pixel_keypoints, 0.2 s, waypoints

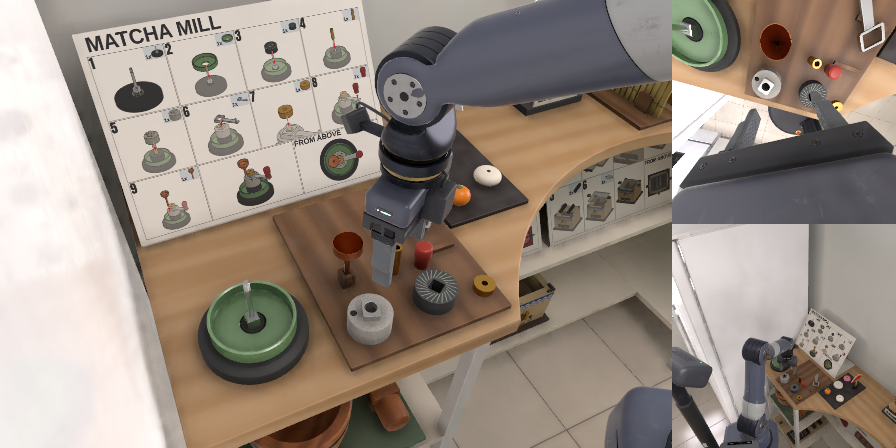R 74 31 624, -2 71 71, 52 -60 61, 75. Camera 596, 1 -70 -71

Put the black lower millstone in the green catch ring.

R611419543574569545615502533
